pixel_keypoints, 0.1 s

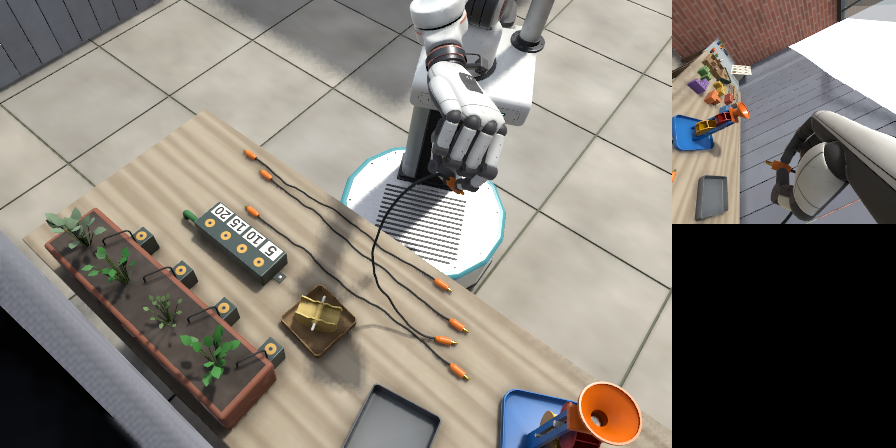R 188 -57 836, -25 93 29, 47 37 -80, 0, tips 24 49 155, 26 78 157, 9 64 89, -14 61 79, -31 60 72. Base. Camera 1086, 1 -55 -83

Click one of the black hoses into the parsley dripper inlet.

R614342543586442540592446546t504527485i506474482m500500499r500500500l501500500 B500500500
